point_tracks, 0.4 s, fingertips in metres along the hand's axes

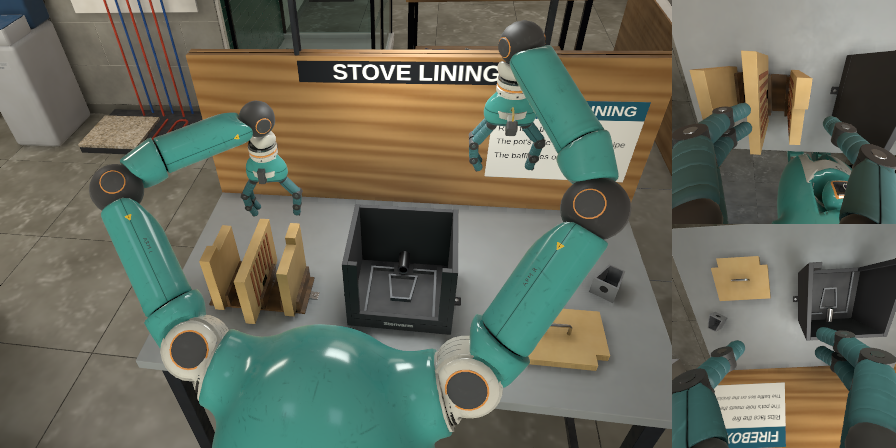R 319 -120 1039, 6 75 66, -98 -7 17, 78, tips 0 -53 145, 12 43 146, -12 43 146. L -142 -36 1236, 7 74 66, 98 6 -17, 80, tips 0 53 146, 12 -44 147, -12 -44 147. Base. Camera 1038, -7 -75 -66
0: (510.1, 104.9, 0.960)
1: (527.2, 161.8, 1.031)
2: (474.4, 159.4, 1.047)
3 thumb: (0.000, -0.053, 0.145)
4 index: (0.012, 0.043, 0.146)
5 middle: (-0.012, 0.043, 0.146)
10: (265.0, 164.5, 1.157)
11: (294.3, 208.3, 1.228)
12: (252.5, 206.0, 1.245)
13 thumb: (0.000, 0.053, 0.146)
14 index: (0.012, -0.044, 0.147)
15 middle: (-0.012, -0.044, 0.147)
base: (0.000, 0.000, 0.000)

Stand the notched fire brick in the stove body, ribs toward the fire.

0: (527.9, 98.0, 0.975)
1: (537.5, 154.0, 1.048)
2: (497.8, 152.5, 1.061)
3 thumb: (0.000, -0.038, 0.146)
4 index: (0.012, 0.031, 0.147)
5 middle: (-0.012, 0.031, 0.147)
10: (255.6, 177.3, 1.170)
11: (279.8, 219.7, 1.243)
12: (249.1, 217.9, 1.255)
13 thumb: (0.000, 0.039, 0.146)
14 index: (0.012, -0.032, 0.147)
15 middle: (-0.012, -0.032, 0.147)
